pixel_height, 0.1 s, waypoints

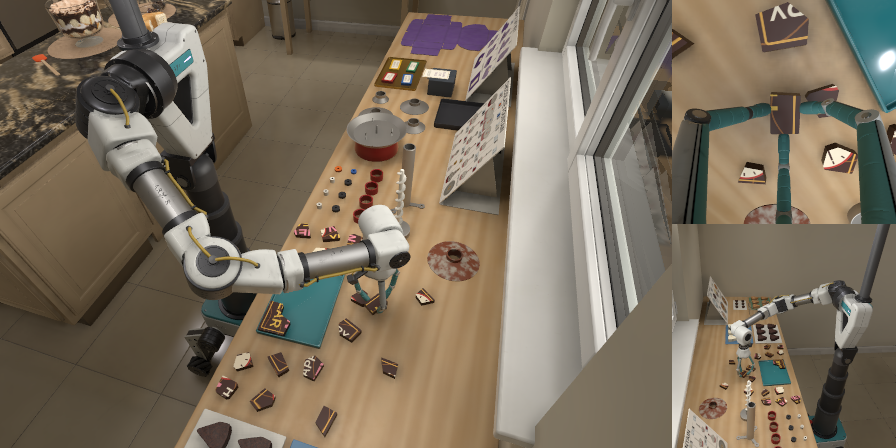R 62 960 629, 0 100 0, -13 0 99, 39, tips 0 -25 199, 24 14 199, -23 13 199. Base. Camera 1002, -4 72 69, 100 5 0

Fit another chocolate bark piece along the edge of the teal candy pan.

R337293051500473501485t500506499i493495498m506497499 B500500500
